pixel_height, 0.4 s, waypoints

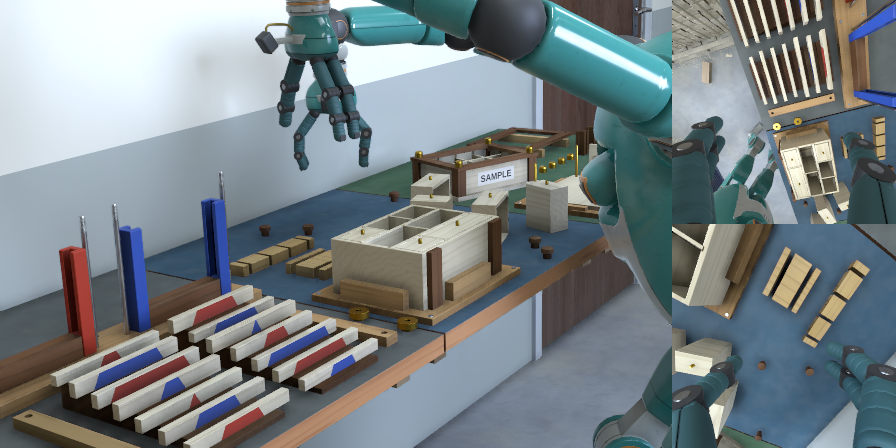R -24 423 1949, -1 100 -1, -100 -1 6, 91, tips 0 -54 145, 12 53 147, -12 53 147. L -41 270 1486, 1 100 -1, -58 1 82, 126, tips 0 75 145, 12 -74 147, -12 -74 147. Base. Camera 598, -1 27 96, 100 5 0

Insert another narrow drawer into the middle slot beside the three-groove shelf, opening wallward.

R332159174500500500501t500500500i500500500m500500500 L314122328500500500500 B449565404
